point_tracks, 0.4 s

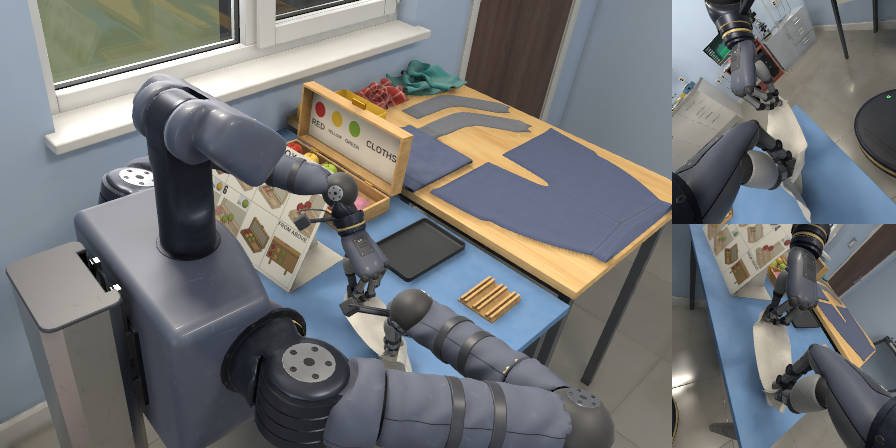R 106 230 1234, -7 80 60, 12 -59 80, 0, tips 13 39 125, 24 47 125, 6 50 125, -10 43 56, -22 41 51. L 44 149 1340, -6 80 60, -58 -52 63, 0, tips 14 -38 125, 24 -47 124, 7 -48 125, -10 -43 56, -22 -42 51. Base. Camera 1061, 7 -80 -60
0: (399.2, 298.8, 1.162)
1: (390.9, 349.1, 1.226)
2: (391.4, 341.3, 1.242)
3: (0.013, 0.039, 0.125)
4: (0.024, 0.047, 0.125)
5: (0.006, 0.050, 0.125)
6: (-0.010, 0.043, 0.056)
7: (-0.022, 0.041, 0.051)
10: (361.5, 250.2, 1.268)
11: (353.5, 292.7, 1.346)
12: (359.4, 298.4, 1.334)
13: (0.014, -0.038, 0.125)
14: (0.024, -0.047, 0.124)
15: (0.007, -0.048, 0.125)
16: (-0.010, -0.043, 0.056)
17: (-0.022, -0.042, 0.051)
base: (0.000, 0.000, 0.000)

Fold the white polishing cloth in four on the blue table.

0: (368.4, 300.7, 1.140)
1: (361.2, 351.9, 1.203)
2: (362.3, 344.0, 1.219)
3: (0.019, 0.077, 0.105)
4: (0.018, 0.031, 0.117)
5: (0.005, 0.033, 0.115)
7: (-0.021, 0.041, 0.051)
10: (331.4, 251.6, 1.245)
11: (324.9, 294.8, 1.323)
12: (330.6, 300.6, 1.311)
13: (0.020, -0.076, 0.106)
14: (0.017, -0.030, 0.117)
15: (0.003, -0.030, 0.114)
16: (-0.010, -0.044, 0.055)
17: (-0.021, -0.041, 0.052)
